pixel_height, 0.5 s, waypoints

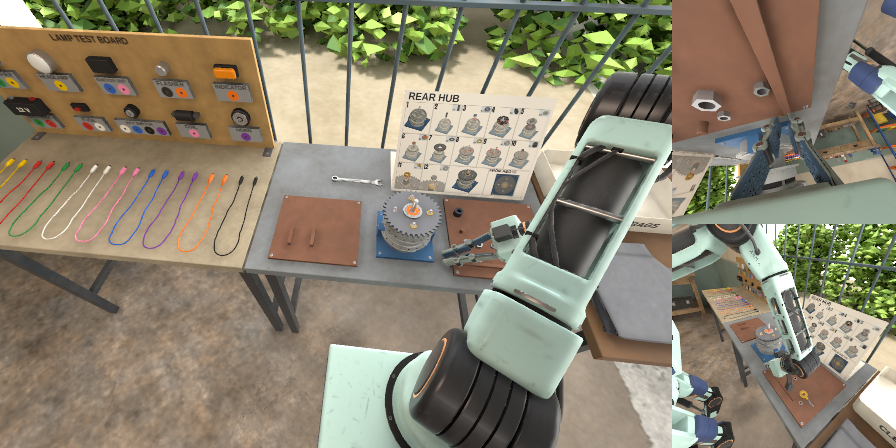R 313 696 378, -71 70 7, -10 0 -99, 14. Base. Camera 710, 0 82 57, 100 0 0

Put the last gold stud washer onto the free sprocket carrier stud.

R456243079501467499499 B500500500
